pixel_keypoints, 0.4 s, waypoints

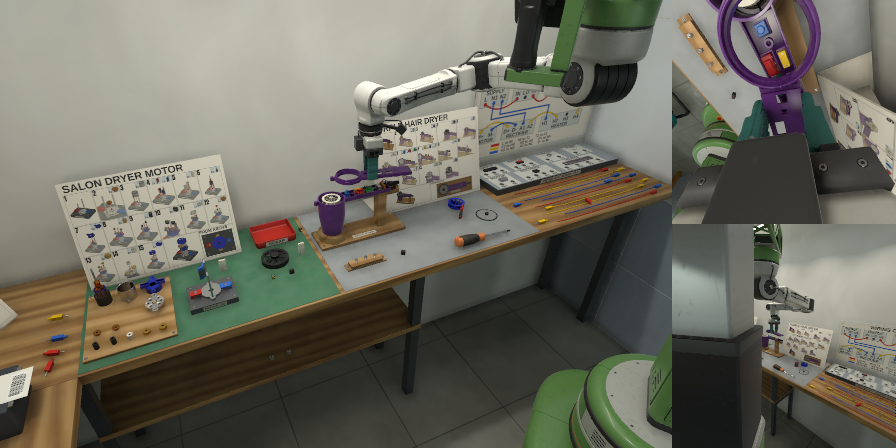R 103 -155 1289, 4 84 55, -17 -53 83, 40. Base. Camera 793, -3 -83 -55

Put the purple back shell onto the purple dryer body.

R514374494518436499511426491
